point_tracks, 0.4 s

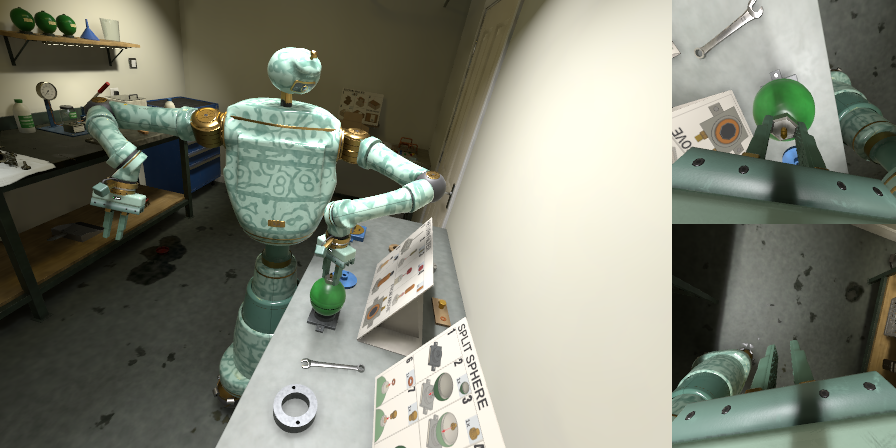R -607 27 860, -29 94 16, -91 -23 -34, 19. L -15 158 931, -15 87 46, -71 -42 57, 32. Base. Camera 733, 14 -87 -47
0: (120.2, 190.8, 0.841)
1: (120.4, 234.6, 0.866)
2: (103.9, 231.5, 0.853)
10: (335.8, 242.1, 0.876)
11: (323.8, 272.0, 0.946)
12: (336.1, 281.1, 0.917)
base: (0.000, 0.000, 0.000)

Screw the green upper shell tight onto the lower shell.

0: (120.3, 190.8, 0.840)
1: (120.4, 234.6, 0.866)
2: (104.0, 231.5, 0.853)
10: (335.9, 241.7, 0.874)
11: (330.5, 272.1, 0.948)
12: (329.6, 280.7, 0.911)
base: (0.000, 0.000, -0.001)
